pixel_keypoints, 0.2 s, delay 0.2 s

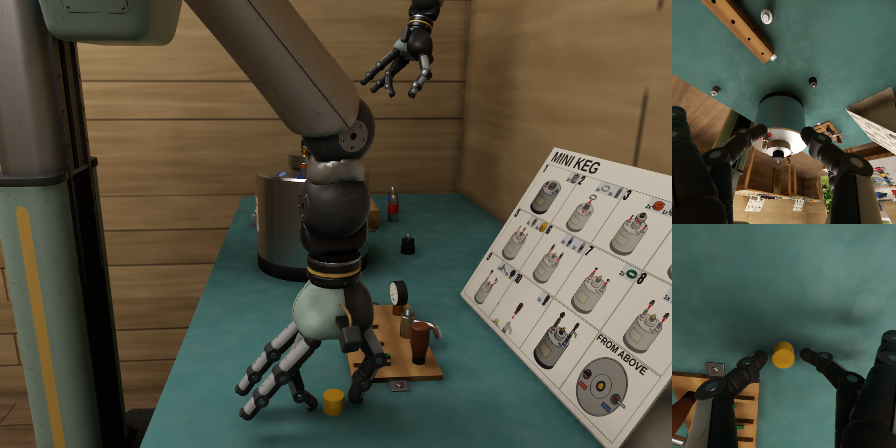R -4 201 630, -1 96 28, -96 7 -27, 37, tips 0 -28 145, 23 102 129, 0 26 147, -23 103 129. L 157 -316 1260, -27 96 -5, 76 18 -62, 38, tips 0 29 145, 23 -102 129, 0 -27 147, -23 -103 129. Base. Camera 388, 0 -96 -28

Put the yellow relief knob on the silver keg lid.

R497612500514746498478755503t500506500i500501500m500495500r500500500 L578229500576300498554300502t500500500i500500500m500500500r500500501 B500500500
